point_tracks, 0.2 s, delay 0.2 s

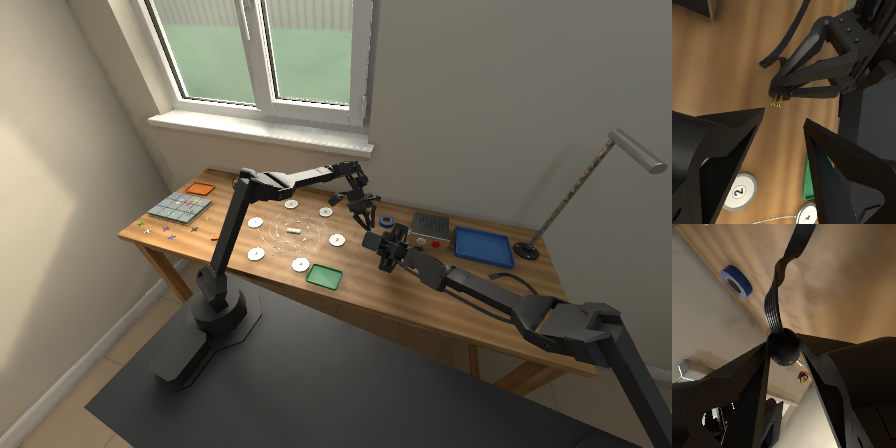R 151 60 835, -24 -14 96, -35 94 5, 25. L 113 10 831, 31 93 20, -41 32 -85, 38. Camera 1512, 0 -73 -68
0: (396.8, 249.1, 0.720)
1: (382.1, 234.4, 0.834)
2: (377.3, 246.9, 0.836)
10: (358.2, 192.0, 0.807)
11: (365.9, 229.0, 0.806)
12: (371.0, 223.2, 0.856)

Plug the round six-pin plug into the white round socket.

0: (409.8, 250.6, 0.706)
1: (396.7, 239.1, 0.825)
2: (388.7, 248.5, 0.823)
10: (337.7, 182.4, 0.771)
11: (346.8, 220.2, 0.793)
12: (352.2, 212.0, 0.840)
